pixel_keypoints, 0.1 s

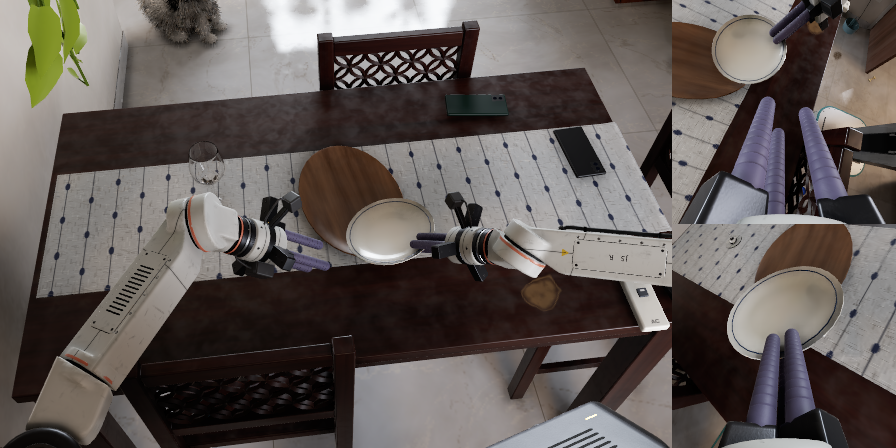R 164 37 1295, -62 -1 79, 30 -93 22, 9. L -36 61 1161, 71 25 66, 56 38 -74, 35. Camera 1161, -1 -60 -80

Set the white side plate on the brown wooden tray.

R609507523564507523567494521 L412523490478563481454533499
